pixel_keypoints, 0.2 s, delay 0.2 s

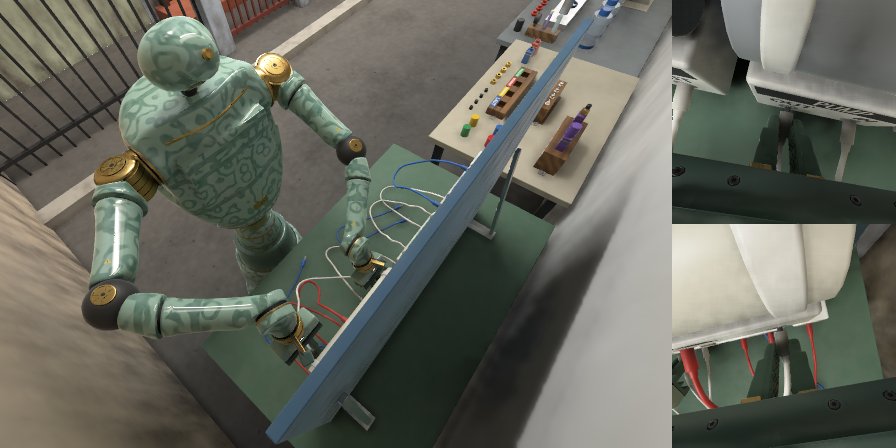R -55 310 763, 34 66 67, -64 69 -34, 13. L 144 209 1035, 44 69 57, -63 69 -35, 12. Base. Camera 1859, -6 -51 -86

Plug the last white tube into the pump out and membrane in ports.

R455659510482690495476700501 L531562502544600499547594495 B500500500
